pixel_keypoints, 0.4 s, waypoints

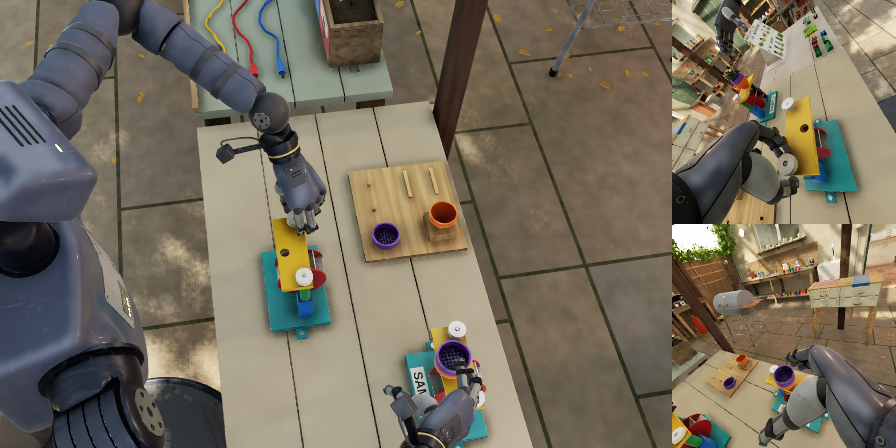R 138 235 1148, -27 -29 92, 94 -27 19, 96, tips 15 -12 123, 21 106 124, 4 106 125, -13 107 122, -28 104 102. L -77 -11 1441, -3 51 86, -54 -73 42, 35, tips 16 -21 124, 24 -72 125, 7 -71 125, -10 -40 66, -22 -39 59. Base. Camera 1403, 2 -52 -86

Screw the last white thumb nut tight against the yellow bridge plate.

R622791500 L457438499447482495469500503t500500500i500501500m500500500r500500500l500500500 B500500500
